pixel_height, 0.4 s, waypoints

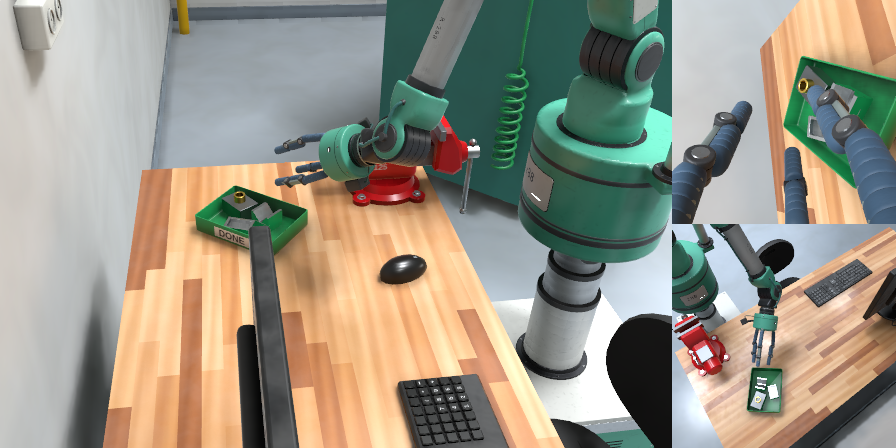R -78 721 1253, -70 49 52, 71 44 55, 59. Camera 894, 1 57 82, 100 -3 0

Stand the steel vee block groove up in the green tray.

R289165177500501500500
